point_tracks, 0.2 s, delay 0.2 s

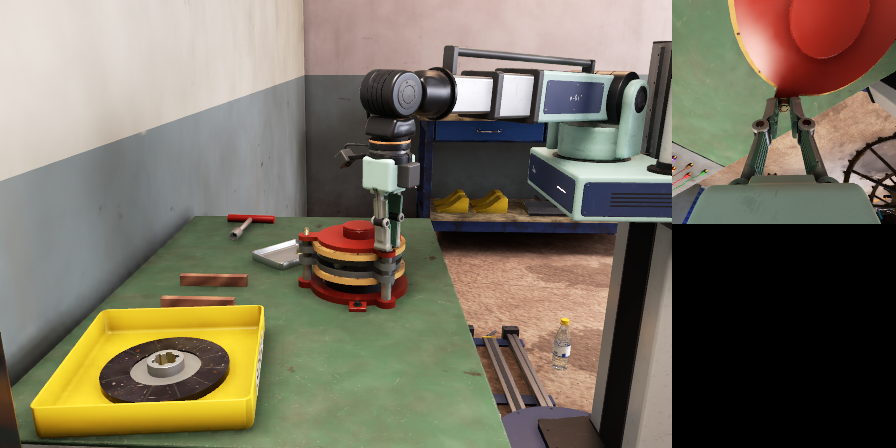R 82 24 928, 0 96 28, 64 -22 73, 14. Base. Camera 401, 0 -96 -28
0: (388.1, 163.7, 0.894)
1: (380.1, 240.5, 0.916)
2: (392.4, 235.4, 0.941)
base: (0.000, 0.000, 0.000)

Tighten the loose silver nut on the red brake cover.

0: (388.1, 163.8, 0.894)
1: (380.1, 237.7, 0.930)
2: (392.6, 238.2, 0.927)
